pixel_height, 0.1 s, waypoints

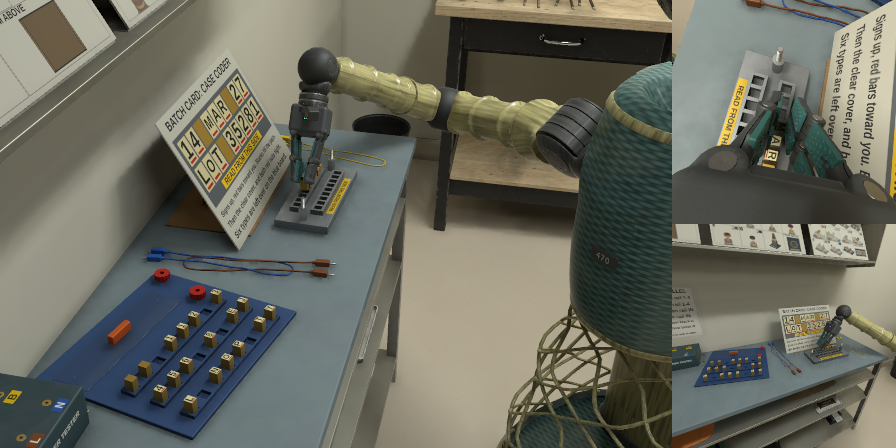R -64 861 1597, -13 85 -51, -96 1 26, 15. Base. Camera 939, 0 52 85, 100 -1 0

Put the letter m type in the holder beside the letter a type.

R302176074500500500494 B500500501
